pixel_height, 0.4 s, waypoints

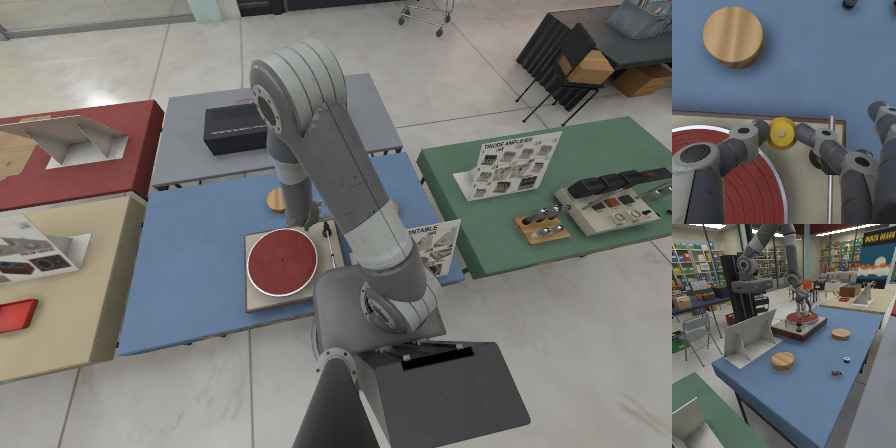R -129 820 463, -9 88 47, 98 -2 22, 24, tips 0 -27 176, 30 96 176, 0 21 178, -30 95 176. Base. Head -10 63. Camera 1027, 0 89 45, 100 0 0

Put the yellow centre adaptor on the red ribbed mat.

R290237211500498501485t500510497i500500500m500485495r500500500 B500500500
